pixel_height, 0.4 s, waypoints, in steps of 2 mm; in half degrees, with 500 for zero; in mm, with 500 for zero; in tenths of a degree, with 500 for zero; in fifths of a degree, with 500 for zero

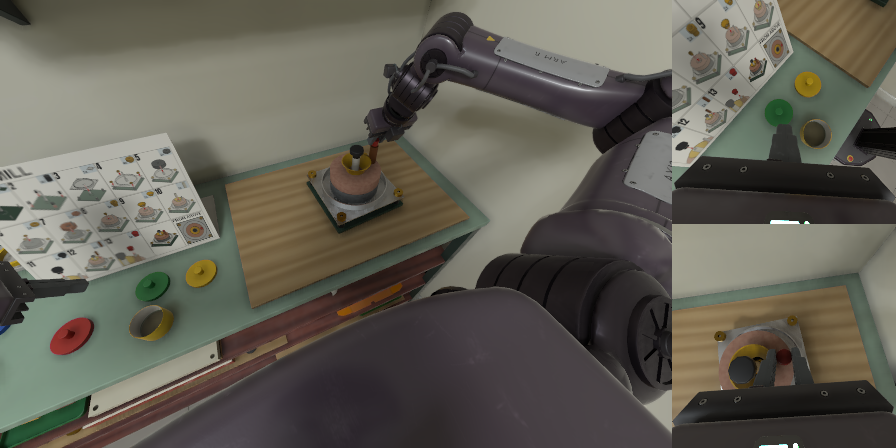R 112 372 558, -18 85 49, 94 0 35, 21. L -499 421 154, 27 87 42, 84 0 -54, 0. Base. Head -27 54. Camera 1438, 0 81 58, 100 0 0

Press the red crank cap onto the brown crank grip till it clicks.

R375139532497499499479 L077284508500500500500 B500500501
